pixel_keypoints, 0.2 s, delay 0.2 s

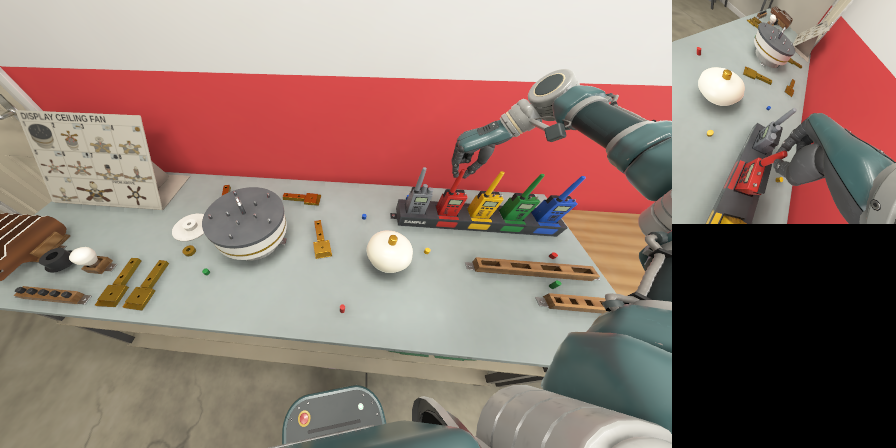R 337 -136 604, 1 64 77, -98 -15 14, 0, tips 15 36 124, 16 56 125, 7 45 63, -10 43 56, -22 42 51. Base. Head -9 50. Camera 1377, 0 -64 -77

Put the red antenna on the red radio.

R645361501628428491619421511t502513495i502487495m500500500r500500500l501499501 B500500500
